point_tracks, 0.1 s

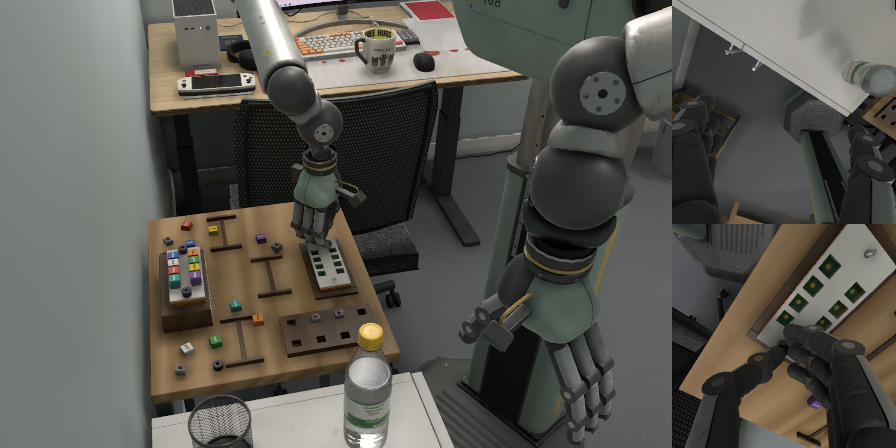R -29 18 1254, -1 80 60, -55 50 -67, 2, tips 0 -9 142, 23 9 146, 0 11 147, -23 9 146. L 196 152 689, -1 80 60, -65 -46 60, 126, tips 0 76 145, 23 -74 147, 0 -74 147, -23 -74 147. Camera 1629, 1 -80 -60
0: (319.0, 179.2, 1.182)
1: (322.6, 229.8, 1.262)
2: (315.8, 235.9, 1.247)
3: (0.000, -0.009, 0.142)
4: (0.023, 0.009, 0.146)
5: (0.000, 0.011, 0.147)
6: (-0.023, 0.009, 0.146)
10: (549.0, 284.3, 0.616)
11: (470.6, 331.5, 0.733)
12: (588.6, 416.3, 0.645)
13: (0.000, 0.076, 0.145)
14: (0.023, -0.074, 0.147)
15: (0.000, -0.074, 0.147)
16: (-0.023, -0.074, 0.147)

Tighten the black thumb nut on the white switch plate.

0: (320.2, 180.8, 1.184)
1: (325.8, 231.9, 1.263)
2: (315.2, 236.6, 1.251)
3: (0.000, -0.013, 0.144)
5: (0.000, 0.009, 0.147)
6: (-0.023, 0.010, 0.146)
10: (549.1, 284.2, 0.616)
11: (470.5, 331.4, 0.732)
12: (588.5, 416.1, 0.645)
